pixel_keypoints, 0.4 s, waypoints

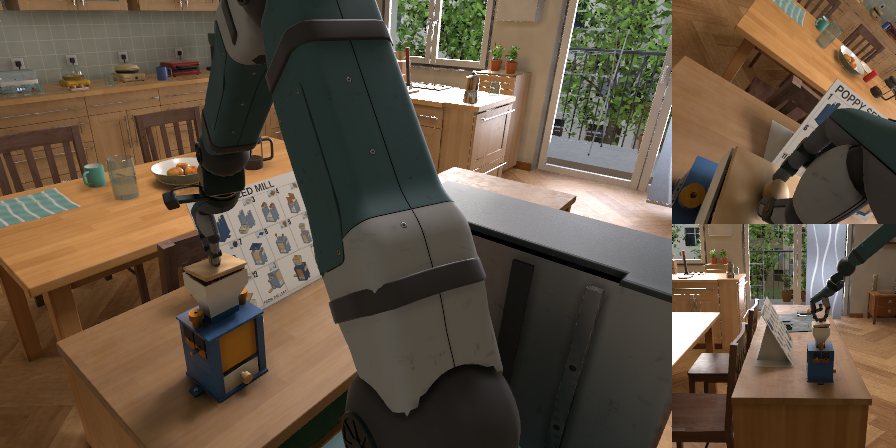R -221 57 846, 5 94 35, -48 -28 83, 8, tips 15 30 124, 15 62 125, 7 45 63. Base. Camera 1474, 1 -91 -42

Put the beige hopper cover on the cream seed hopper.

R367454498378551507375544499t501509498i501492498m500500500 B500500500
